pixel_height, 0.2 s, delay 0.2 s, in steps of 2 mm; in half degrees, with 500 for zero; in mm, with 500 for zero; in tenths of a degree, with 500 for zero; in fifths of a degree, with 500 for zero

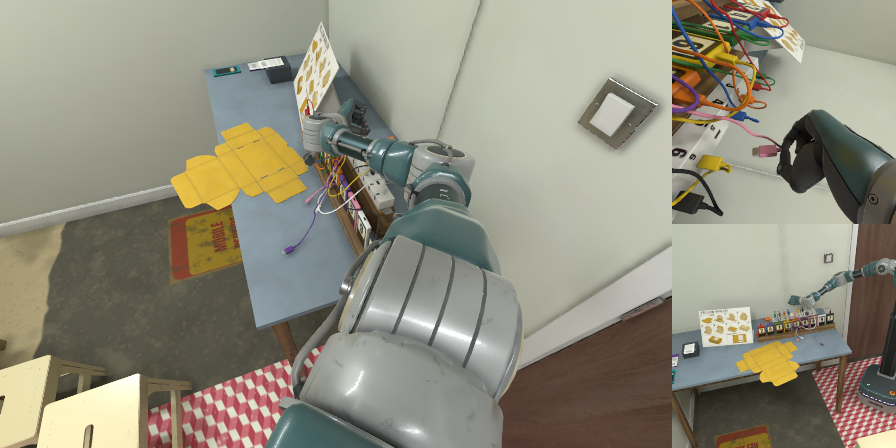R 92 525 749, 85 45 27, -24 -11 96, 0, tips 16 40 106, 20 49 107, 7 45 62, -11 43 55, -22 42 50. Base. Head -65 52. Camera 1589, 0 79 61, 100 0 0

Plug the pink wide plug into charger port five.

R366133518501485500500t503508496i502493495m500499501r500500500l501500500 B500500500 E499500
